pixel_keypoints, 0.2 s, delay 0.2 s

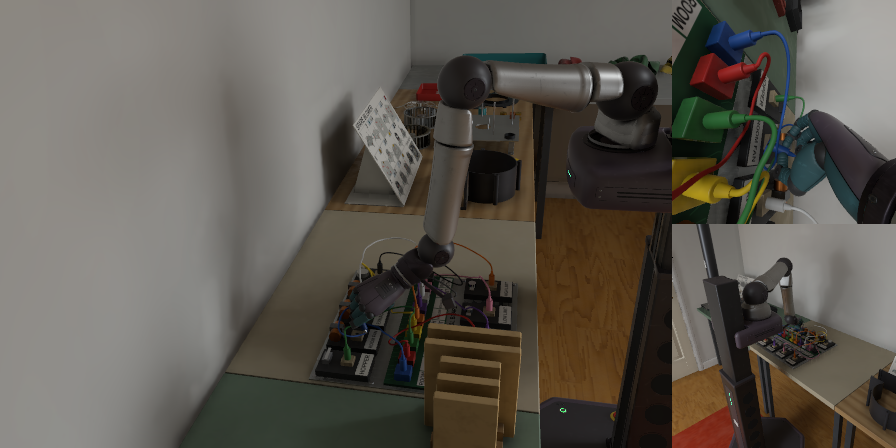R 49 216 1403, -45 57 69, -67 29 -68, 2, tips 18 34 106, 18 57 108, 6 45 63, -10 42 56, -22 42 51. Base. Camera 885, -6 -89 -46

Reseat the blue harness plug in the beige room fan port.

R547617488524642497519644502t501509496i502490495m500500501r500500500l500500500 B500500500
